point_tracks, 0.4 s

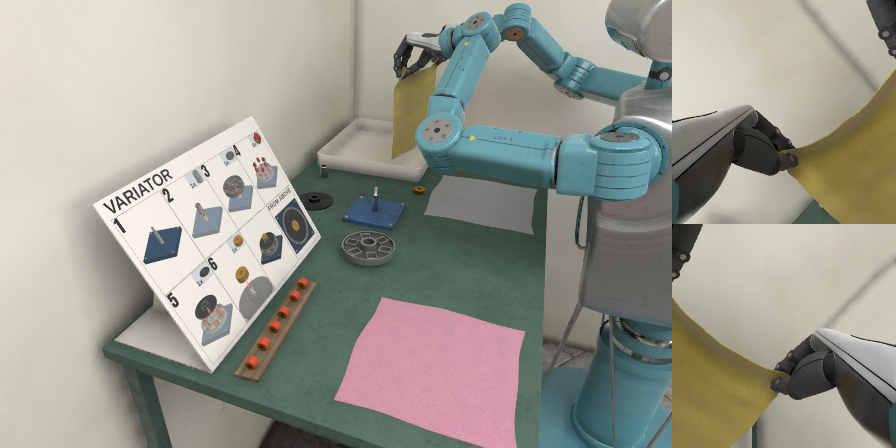R 284 -462 1326, -44 56 70, -68 -72 15, 0, tips 15 40 125, 23 51 126, 4 49 125. L 166 -380 1187, -44 56 70, 68 72 -15, 0, tips 16 -39 125, 22 -51 126, 4 -46 125. Base. Camera 565, 0 -86 -50
0: (464.0, 20.4, 1.242)
1: (439.4, 59.7, 1.324)
2: (434.3, 54.9, 1.327)
3: (0.015, 0.040, 0.125)
4: (0.023, 0.051, 0.126)
5: (0.004, 0.049, 0.125)
10: (429.1, 29.9, 1.102)
11: (404.2, 73.3, 1.185)
12: (398.6, 67.9, 1.188)
13: (0.016, -0.039, 0.125)
14: (0.022, -0.051, 0.126)
15: (0.004, -0.046, 0.125)
base: (0.000, 0.000, 0.000)

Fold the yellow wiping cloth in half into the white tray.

0: (461.4, 19.3, 1.276)
1: (437.8, 58.5, 1.356)
2: (432.6, 54.0, 1.358)
3: (0.016, 0.058, 0.118)
4: (0.020, 0.038, 0.120)
5: (0.004, 0.044, 0.122)
10: (430.8, 29.1, 1.131)
11: (406.5, 72.3, 1.211)
12: (400.8, 67.2, 1.214)
13: (0.017, -0.058, 0.118)
14: (0.020, -0.037, 0.120)
15: (0.005, -0.041, 0.122)
